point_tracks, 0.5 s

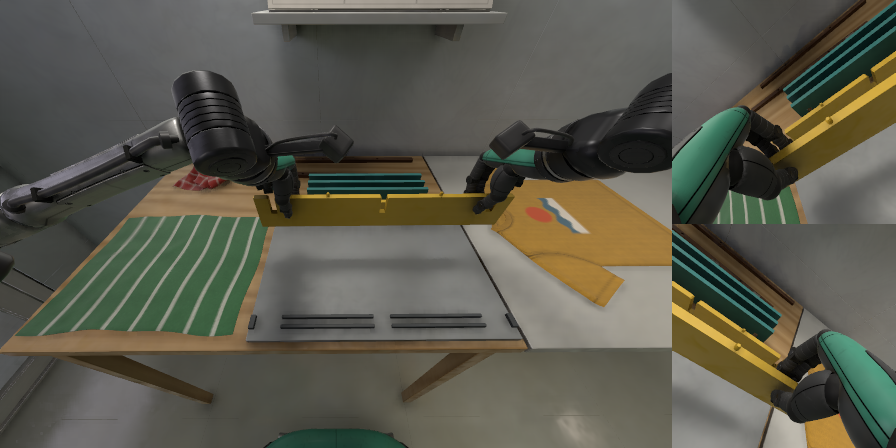R 252 -38 402, -1 64 76, -1 -76 64, 4, tips 14 37 124, 22 56 125, 4 56 125, -10 43 56, -22 42 51. L -85 -32 403, 0 66 76, 0 76 -66, 4, tips 15 -35 125, 25 -54 126, 3 -54 125, -10 -43 56, -22 -42 51. Base. Head 0 31. Camera 1199, 0 -70 -71
0: (517.7, 140.0, 0.310)
1: (478.2, 206.9, 0.394)
2: (472.7, 197.4, 0.410)
3: (0.014, 0.037, 0.124)
4: (0.022, 0.056, 0.125)
5: (0.004, 0.056, 0.125)
6: (-0.010, 0.043, 0.056)
7: (-0.022, 0.042, 0.051)
10: (273.9, 143.9, 0.313)
11: (286.9, 210.1, 0.396)
12: (288.7, 200.8, 0.411)
13: (0.015, -0.035, 0.125)
14: (0.025, -0.054, 0.126)
15: (0.003, -0.054, 0.125)
16: (-0.010, -0.043, 0.056)
17: (-0.022, -0.042, 0.051)
base: (0.000, 0.000, 0.000)
head: (0.001, 0.549)

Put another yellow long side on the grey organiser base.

0: (518.3, 140.0, 0.310)
1: (478.2, 206.1, 0.395)
2: (473.6, 198.2, 0.408)
3: (0.014, 0.065, 0.111)
4: (0.021, 0.043, 0.119)
5: (0.005, 0.039, 0.115)
6: (-0.010, 0.042, 0.056)
10: (273.6, 144.1, 0.313)
11: (286.8, 209.5, 0.397)
12: (288.3, 201.7, 0.410)
13: (0.016, -0.066, 0.111)
14: (0.019, -0.036, 0.117)
15: (0.005, -0.038, 0.116)
16: (-0.010, -0.042, 0.057)
base: (-0.125, -0.002, -0.001)
head: (0.000, 0.547)
